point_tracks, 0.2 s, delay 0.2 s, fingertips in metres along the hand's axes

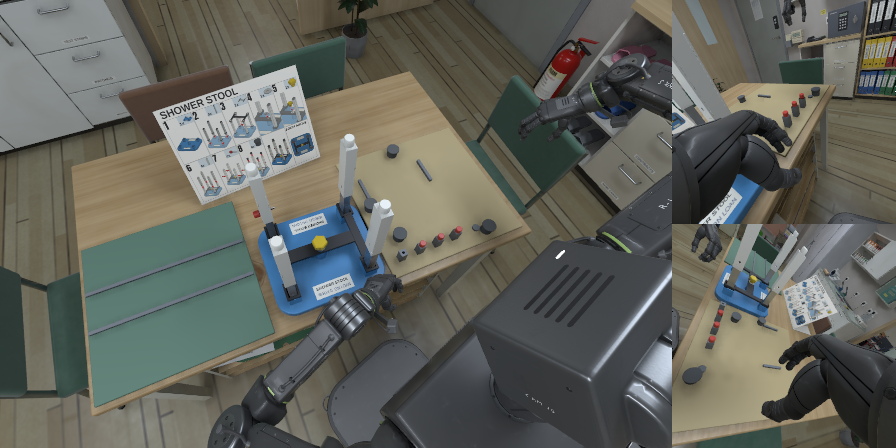R 500 -217 851, -1 47 88, -99 -14 6, 52, tips 12 7 104, 20 72 106, 5 72 105, -9 34 56, -18 32 50. L 142 177 823, 47 47 75, -29 88 -38, 30, tips 13 -18 104, 20 -60 105, 5 -60 105, -8 -34 55, -18 -33 50. Base. Camera 1683, 2 -47 -88
0: (565.6, 97.5, 0.745)
1: (551.3, 137.5, 0.849)
2: (521.5, 133.9, 0.853)
3 thumb: (0.012, 0.007, 0.104)
4 index: (0.020, 0.072, 0.106)
5 middle: (0.005, 0.072, 0.105)
6 ring: (-0.009, 0.034, 0.056)
7 little: (-0.018, 0.032, 0.050)
10: (375.0, 279.2, 0.733)
11: (391.7, 306.7, 0.814)
12: (396.4, 286.9, 0.832)
13 thumb: (0.013, -0.018, 0.104)
14 index: (0.020, -0.060, 0.105)
15 middle: (0.005, -0.060, 0.105)
16 ring: (-0.008, -0.034, 0.055)
17 little: (-0.018, -0.033, 0.050)
base: (0.000, 0.000, 0.000)

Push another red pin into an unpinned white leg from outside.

0: (565.6, 97.5, 0.745)
1: (551.2, 137.6, 0.849)
2: (521.6, 134.0, 0.853)
3 thumb: (0.013, 0.007, 0.104)
5 middle: (0.005, 0.071, 0.105)
7 little: (-0.018, 0.032, 0.049)
10: (418.1, 241.7, 0.780)
11: (416.6, 270.9, 0.871)
12: (420.6, 253.7, 0.891)
